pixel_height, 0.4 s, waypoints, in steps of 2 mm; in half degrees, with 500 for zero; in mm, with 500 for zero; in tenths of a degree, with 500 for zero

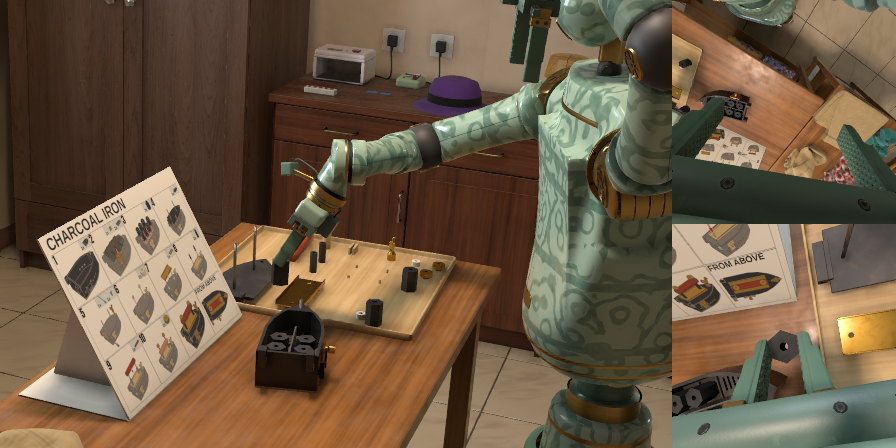R -48 721 1846, -50 87 1, 23 12 97, 26. L 270 283 1484, -5 100 0, 0 0 -100, 110. Base. Camera 1635, 2 33 94, 100 -6 0

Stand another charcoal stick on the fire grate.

R286286456496483501496 L523063676 B500500500
